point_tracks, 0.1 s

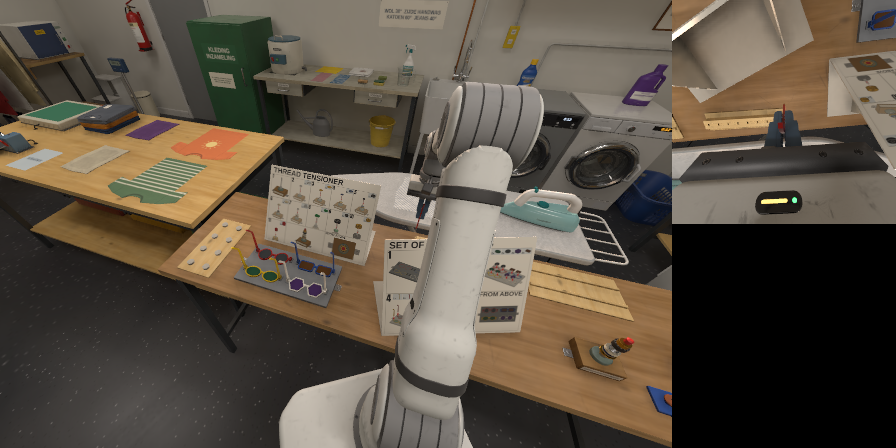R 265 -31 815, -2 76 65, -94 -24 25, 3. Base. Head -13 44. Camera 1637, 0 -72 -69
0: (429.7, 180.1, 0.736)
1: (423.5, 214.1, 0.812)
2: (416.0, 212.4, 0.817)
base: (0.000, 0.000, 0.000)
head: (-0.226, 0.767)

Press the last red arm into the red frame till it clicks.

0: (409.5, 178.9, 0.736)
1: (404.8, 213.1, 0.811)
2: (398.4, 211.6, 0.816)
